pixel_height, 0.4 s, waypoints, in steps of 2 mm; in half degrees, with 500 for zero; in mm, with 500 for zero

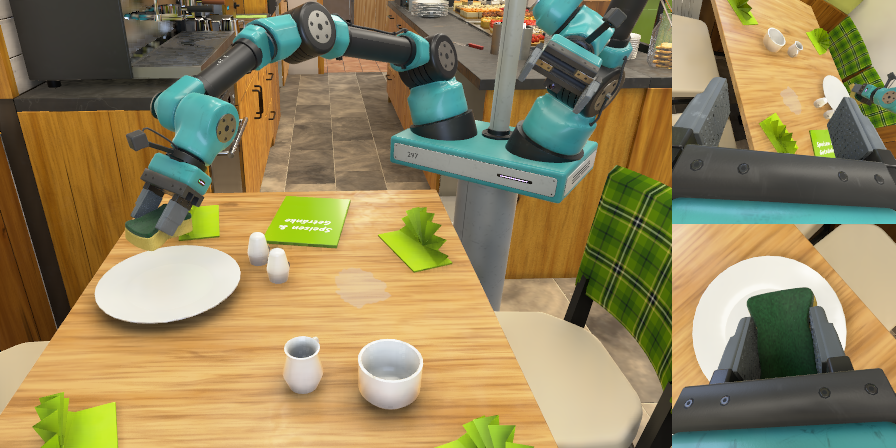R -299 403 808, -43 70 -56, -85 -10 52, 46. L 363 214 923, -52 29 -81, -82 -43 37, 94. Camera 1305, 0 45 89, 100 1 0

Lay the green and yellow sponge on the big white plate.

R136232439501502502498 L554084545
